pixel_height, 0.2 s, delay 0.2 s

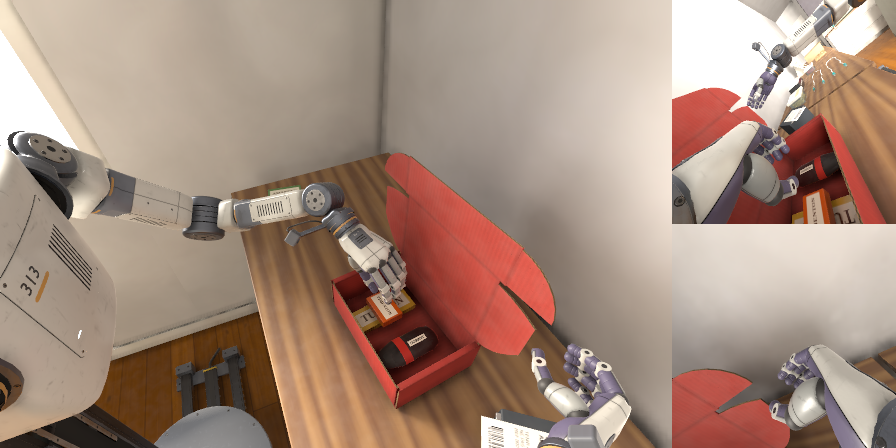R 283 489 224, -1 28 96, 100 0 1, 32, tips 15 23 124, 21 70 125, 4 71 126, -12 71 122, -27 73 109. L 57 595 417, 34 90 -28, -52 43 74, 34, tips 15 -23 124, 21 -75 126, 4 -71 125, -12 -71 122, -28 -73 109. Camera 735, -4 69 72, 100 6 0

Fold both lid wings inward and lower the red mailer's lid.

R555353246t500499500i500499500m500499500r500501500l500500500 L360256179467491504493t500497499i500503499m500501499r500500500l500500500
